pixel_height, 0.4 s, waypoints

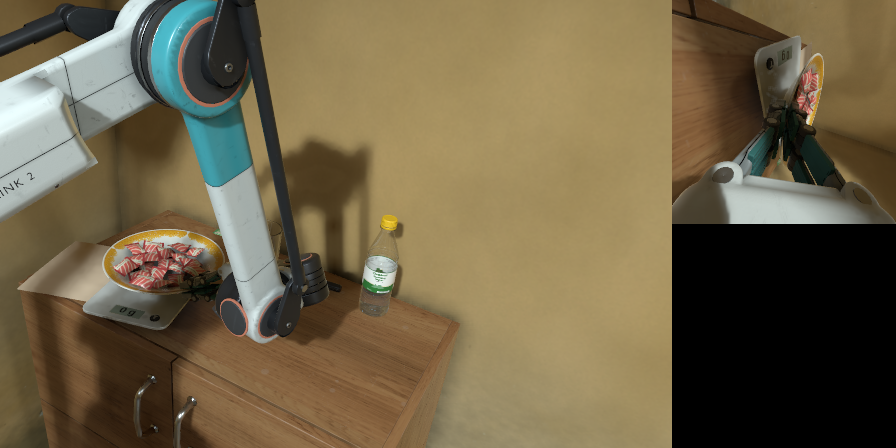R -191 585 821, -78 45 44, -33 -89 32, 5. Camera 659, 6 46 89, 99 -12 0

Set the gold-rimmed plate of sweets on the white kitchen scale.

R190293053497499496495
